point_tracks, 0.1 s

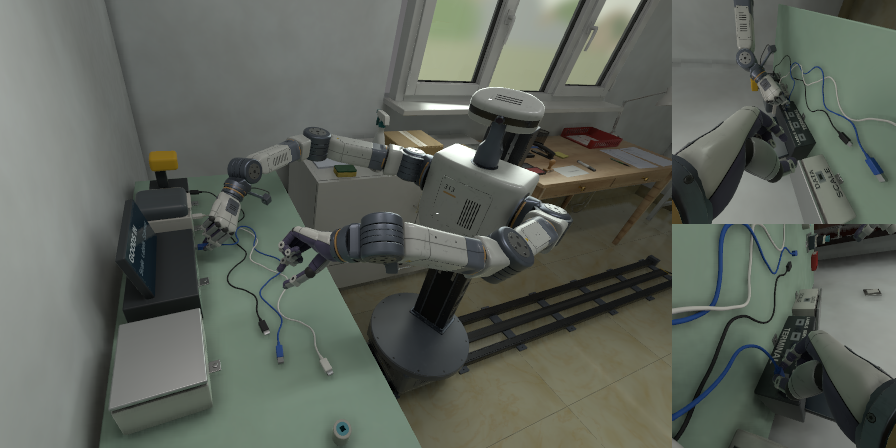R -341 52 872, -72 68 16, 38 57 -73, 1, tips 17 36 124, 16 59 125, 6 45 63, -10 43 56, -22 42 51. L -99 99 649, -73 66 15, 37 58 -72, 17, tips 15 -25 124, 15 -69 125, 6 -44 74, -10 -40 66, -22 -39 59. Base. Camera 638, 11 -81 -58
0: (236.4, 211.5, 0.853)
1: (205.6, 240.3, 0.879)
2: (206.4, 245.2, 0.864)
3: (0.017, 0.036, 0.124)
4: (0.016, 0.059, 0.125)
5: (0.006, 0.045, 0.063)
6: (-0.010, 0.043, 0.056)
7: (-0.022, 0.042, 0.051)
10: (329.4, 233.2, 0.631)
11: (287.3, 279.9, 0.636)
12: (282.4, 267.0, 0.663)
13: (0.015, -0.025, 0.124)
14: (0.015, -0.069, 0.125)
15: (0.006, -0.044, 0.074)
16: (-0.010, -0.040, 0.066)
17: (-0.022, -0.039, 0.059)
base: (0.000, 0.000, 0.000)

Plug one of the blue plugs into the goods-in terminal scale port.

0: (234.5, 211.1, 0.853)
1: (203.8, 240.0, 0.879)
2: (204.4, 244.6, 0.865)
3: (0.018, 0.061, 0.112)
4: (0.021, 0.034, 0.112)
6: (-0.011, 0.043, 0.055)
10: (328.9, 233.5, 0.631)
11: (286.8, 280.2, 0.636)
12: (281.9, 267.4, 0.663)
16: (-0.010, -0.041, 0.066)
17: (-0.021, -0.039, 0.060)
